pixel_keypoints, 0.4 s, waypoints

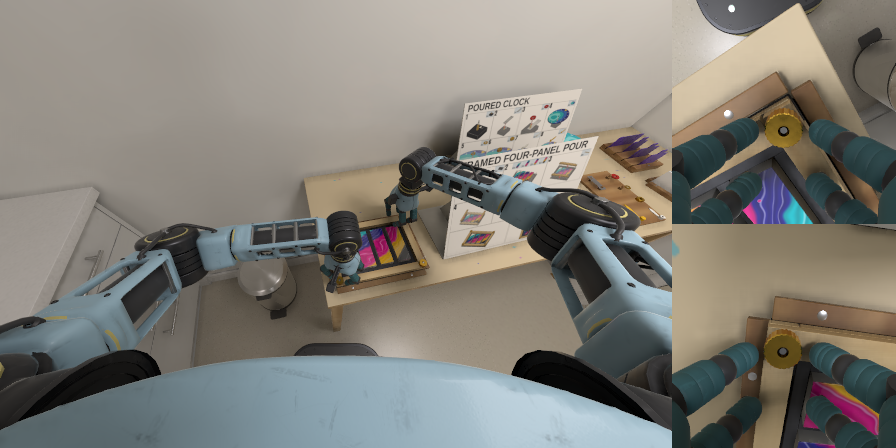R 200 -24 730, 1 54 84, 36 78 -51, 28, tips 19 -22 131, 19 22 131, -19 21 131, -19 -22 131. L 16 138 628, 1 54 84, -94 -28 19, 28, tips 18 22 131, 19 -22 131, -19 -22 131, -19 22 131. Base. Head 0 57. Camera 646, 0 -54 -84

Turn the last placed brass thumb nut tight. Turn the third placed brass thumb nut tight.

R569451501557481497563494504t500505500i500493500m500495500r500505500 L506544500499568499512575502t500496500i500506500m500505500r500495500 B500500500 E501500
